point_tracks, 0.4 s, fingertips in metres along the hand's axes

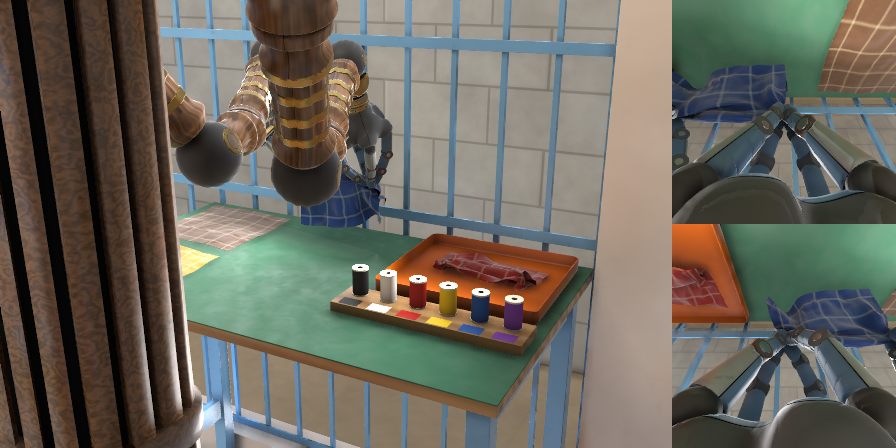R 74 -99 1683, 19 78 59, -27 -53 80, 0, tips 0 -4 181, 9 4 177, -2 14 175, -10 3 180. L -81 -127 1772, 20 79 59, -94 32 -11, 0, tips 0 7 182, 10 -1 184, -1 -11 184, -10 -1 182. Base. Camera 618, -2 -94 -33
0: (359.3, 130.4, 1.613)
1: (370.4, 179.8, 1.675)
2: (367.6, 175.3, 1.691)
3 thumb: (0.000, -0.004, 0.181)
4 index: (0.009, 0.004, 0.177)
5 middle: (-0.002, 0.014, 0.175)
6 ring: (-0.010, 0.003, 0.180)
10: (287.2, 122.4, 1.702)
11: (295.4, 168.9, 1.771)
12: (303.6, 166.2, 1.773)
13 thumb: (0.000, 0.007, 0.182)
14 index: (0.010, -0.001, 0.184)
15 middle: (-0.001, -0.011, 0.184)
16 ring: (-0.010, -0.001, 0.182)
base: (0.000, 0.000, 0.000)

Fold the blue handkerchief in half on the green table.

0: (360.0, 130.6, 1.615)
1: (371.0, 179.9, 1.677)
2: (368.2, 175.4, 1.693)
3 thumb: (0.000, 0.025, 0.162)
4 index: (-0.023, 0.000, 0.153)
5 middle: (0.000, -0.012, 0.157)
6 ring: (0.027, 0.000, 0.150)
10: (287.3, 122.8, 1.704)
11: (295.7, 169.0, 1.774)
12: (303.9, 166.3, 1.776)
13 thumb: (0.000, -0.026, 0.161)
14 index: (-0.039, 0.000, 0.150)
15 middle: (0.000, 0.036, 0.150)
16 ring: (0.032, 0.000, 0.149)
